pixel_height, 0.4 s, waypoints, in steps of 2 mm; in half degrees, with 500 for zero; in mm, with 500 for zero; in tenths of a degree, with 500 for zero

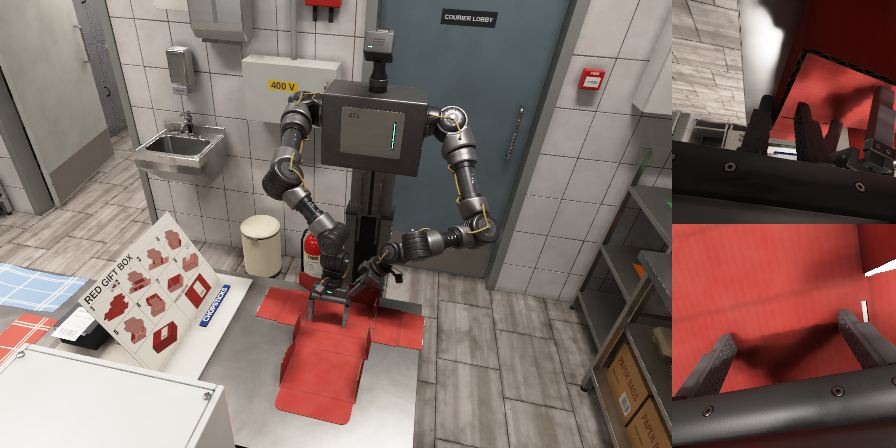R 10 1033 960, -8 94 -34, -97 0 23, 100. L 96 991 1058, -57 82 7, -21 -6 -98, 22. Base. Camera 1930, 2 57 82, 100 -4 0

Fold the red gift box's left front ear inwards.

R326321444501500500500 L353289469499500500478 B500500500
